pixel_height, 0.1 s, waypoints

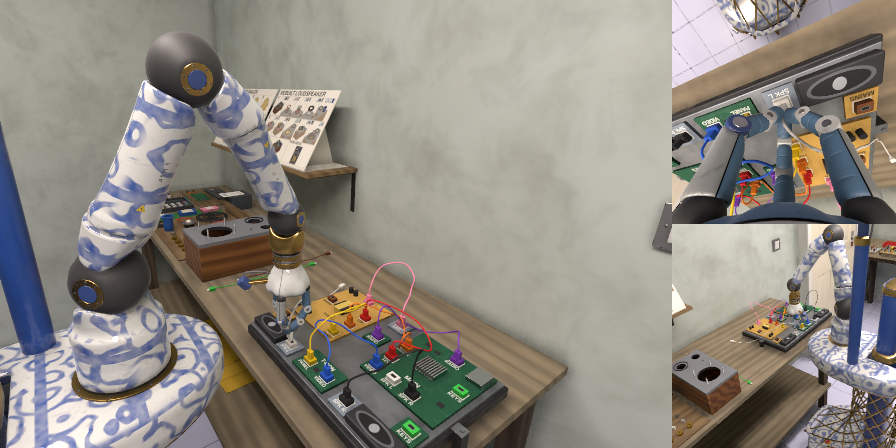R -92 486 716, 0 100 0, 25 0 97, 1, tips 0 -9 147, 6 5 146, -7 5 147. Base. Camera 588, 1 33 95, 100 -2 0

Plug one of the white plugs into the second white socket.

R288324103500501500499t500502500i497499499m506494498 B500500500
